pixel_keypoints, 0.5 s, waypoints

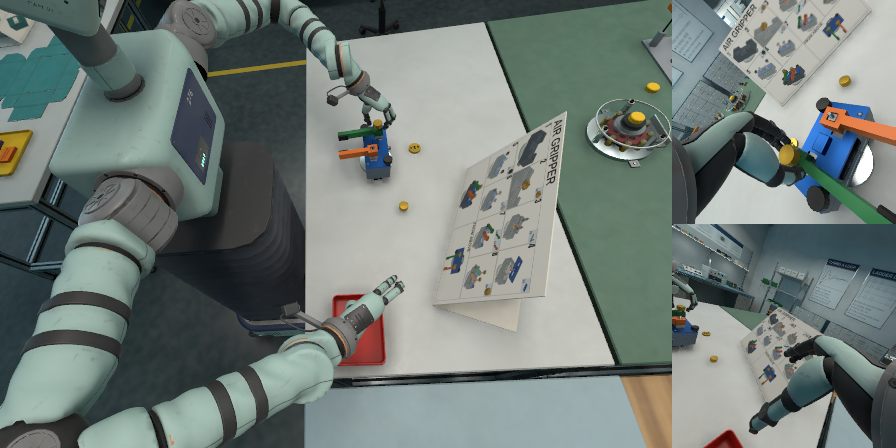R 67 130 634, 22 -7 97, 83 -52 -23, 81, tips 13 -10 103, 18 89 104, 3 90 105. L 115 -280 951, 11 44 89, -94 -24 24, 32, tips 12 -17 105, 18 -62 105, 4 -62 105. Base. Camera 1714, -12 -45 -88

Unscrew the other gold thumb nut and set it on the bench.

R526635500 L540298500539339506543360494t500500500i500500500m500500500 B500499500
